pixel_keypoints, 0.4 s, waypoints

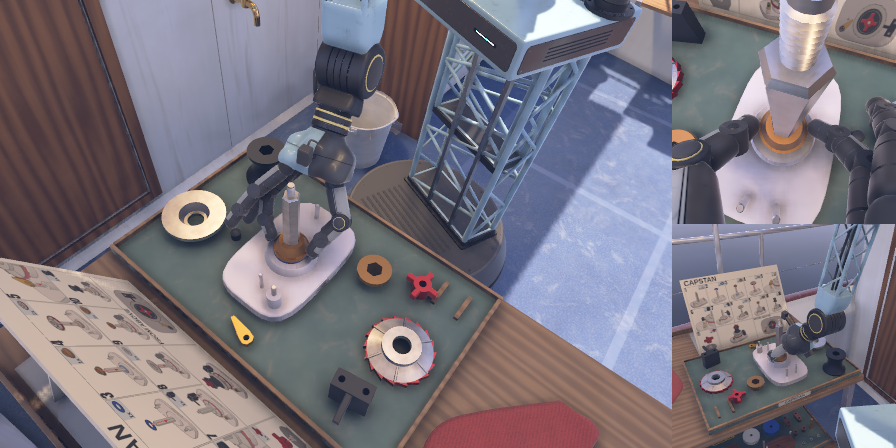R -69 19 768, -33 92 20, -91 -36 20, 53, tips 0 -39 176, 30 96 176, 0 37 178, -30 95 177. Camera 699, 7 -61 -79

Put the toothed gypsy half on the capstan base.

R490356471489480471444453473t500497500i500518489m500503500r500520489
